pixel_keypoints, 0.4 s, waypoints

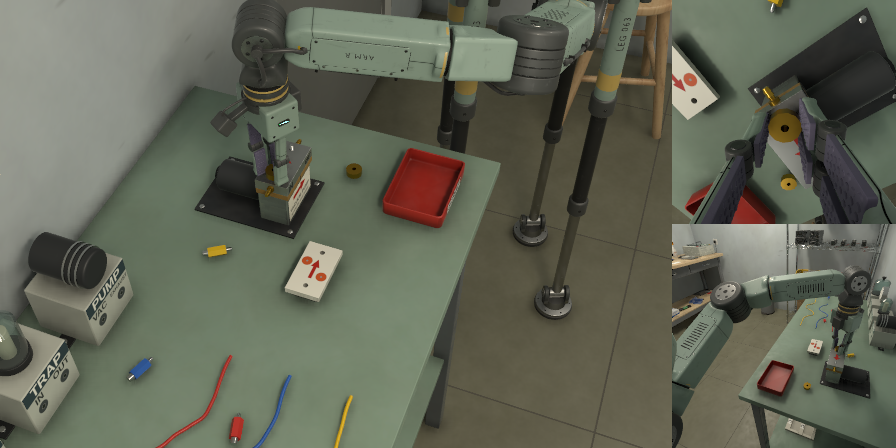R -93 -85 1330, 2 66 75, -57 -61 55, 24. Base. Camera 1057, -2 -66 -75

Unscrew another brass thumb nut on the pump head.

R431324500450414509424414492 B500499500
